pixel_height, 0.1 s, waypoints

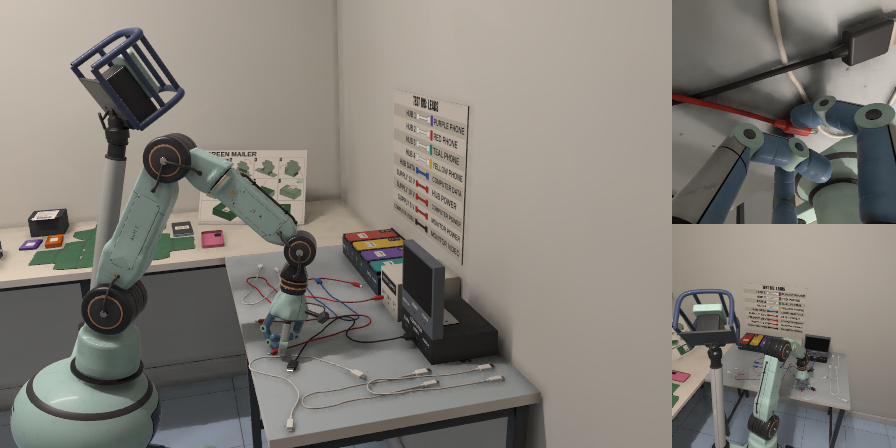R -143 710 1276, -21 97 -12, -83 -24 -51, 23, tips 0 28 103, 13 8 134, -13 8 134. Base. Camera 710, -1 30 95, 100 2 0

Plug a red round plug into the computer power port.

R281351000500500500482t500500500i488494495m512493494 B500500500
